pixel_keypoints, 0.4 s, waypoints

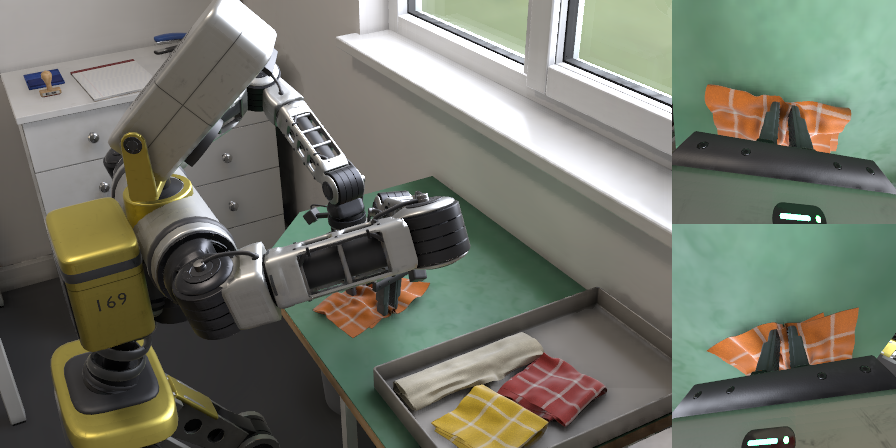R 94 148 1444, -2 82 57, -76 36 -54, 13. L 37 117 1502, 12 89 43, 76 -36 54, 14. Base. Camera 875, -5 -86 -50

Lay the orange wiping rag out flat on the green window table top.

R554544501560615503540631498 L511509501528584503509600498
